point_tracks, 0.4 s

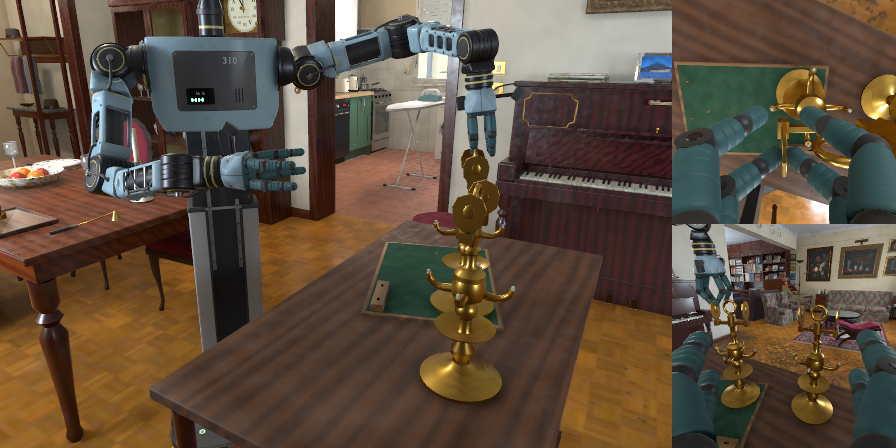R -78 -104 899, 100 -4 -7, -5 32 -95, 112, tips 19 -66 131, 19 66 131, -19 66 131, -19 -66 131. L 331 -169 1089, 14 95 29, -20 31 -93, 24, tips 19 20 131, 19 -20 131, -19 -7 129, -19 8 129. Base. Camera 570, 0 -95 -32
0: (230.0, 170.1, 0.908)
1: (297.6, 160.4, 0.962)
2: (287.9, 175.2, 0.837)
3: (0.019, -0.066, 0.131)
4: (0.019, 0.066, 0.131)
5: (-0.019, 0.066, 0.131)
6: (-0.019, -0.066, 0.131)
10: (478.6, 93.7, 1.054)
11: (482.1, 149.7, 1.069)
12: (480.5, 146.5, 1.109)
13: (0.019, 0.020, 0.131)
14: (0.019, -0.020, 0.131)
15: (-0.019, -0.007, 0.129)
16: (-0.019, 0.008, 0.129)
base: (0.000, 0.000, 0.000)

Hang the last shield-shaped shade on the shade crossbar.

0: (230.2, 170.2, 0.908)
1: (297.7, 160.5, 0.962)
2: (288.1, 175.2, 0.837)
10: (478.7, 94.2, 1.054)
11: (482.4, 150.7, 1.063)
12: (480.4, 146.5, 1.115)
13: (0.019, 0.026, 0.131)
14: (0.019, -0.027, 0.131)
15: (-0.019, -0.019, 0.129)
16: (-0.019, 0.020, 0.130)
